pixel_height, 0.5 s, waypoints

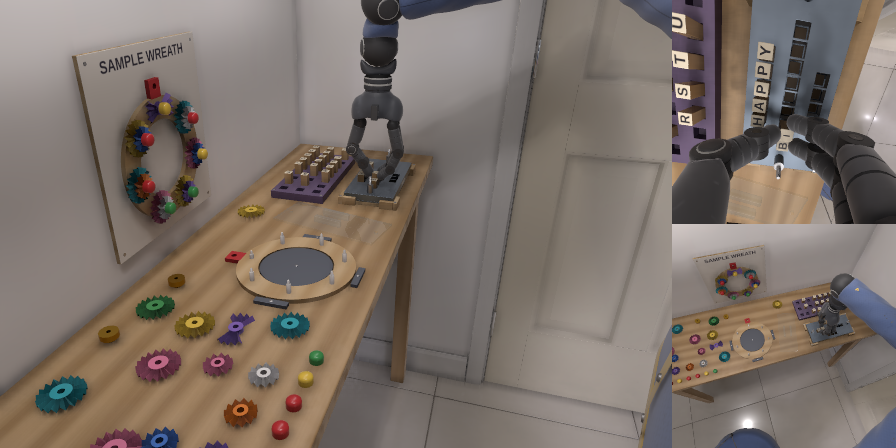R 89 418 1118, 0 100 -4, 98 -1 -20, 7, tips 0 -15 176, 15 13 178, -15 16 178. Base. Camera 478, 0 45 89, 100 0 0

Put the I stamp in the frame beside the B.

R374168060503500494507t500497500i500504500m500503500 B500500500
